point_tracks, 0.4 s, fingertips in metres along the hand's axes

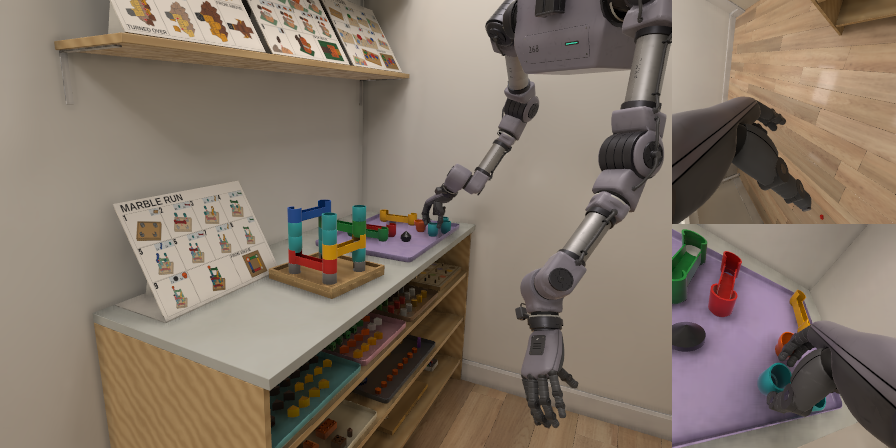R 373 -2 1805, 0 97 24, -48 -21 85, 48, tips 15 16 124, 23 79 125, 5 79 125, -11 40 66, -27 38 59. L 436 348 928, 50 86 0, 75 -44 49, 96, tips 15 12 123, 26 -105 124, 5 -106 125, -16 -106 122, -40 -102 103. Base. Camera 1224, 0 -97 -24
0: (433.7, 191.7, 1.776)
1: (438.1, 224.5, 1.776)
2: (426.5, 220.7, 1.834)
3 thumb: (0.015, 0.016, 0.124)
4 index: (0.023, 0.079, 0.125)
5 middle: (0.005, 0.079, 0.125)
6 ring: (-0.011, 0.040, 0.066)
7 little: (-0.027, 0.038, 0.059)
10: (525.9, 347.2, 0.927)
11: (571.4, 381.9, 0.956)
12: (540.6, 418.7, 0.899)
13 thumb: (0.015, 0.012, 0.123)
14 index: (0.026, -0.105, 0.124)
15 middle: (0.005, -0.106, 0.125)
16 ring: (-0.016, -0.106, 0.122)
17 little: (-0.040, -0.102, 0.103)
base: (0.000, 0.000, 0.000)

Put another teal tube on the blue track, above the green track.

0: (433.6, 193.6, 1.777)
1: (436.7, 225.9, 1.783)
2: (427.5, 222.9, 1.829)
3 thumb: (0.015, 0.022, 0.124)
4 index: (0.023, 0.071, 0.125)
5 middle: (0.005, 0.070, 0.125)
6 ring: (-0.012, 0.040, 0.065)
7 little: (-0.028, 0.038, 0.059)
10: (525.8, 347.2, 0.927)
11: (571.3, 381.9, 0.956)
12: (540.5, 418.7, 0.899)
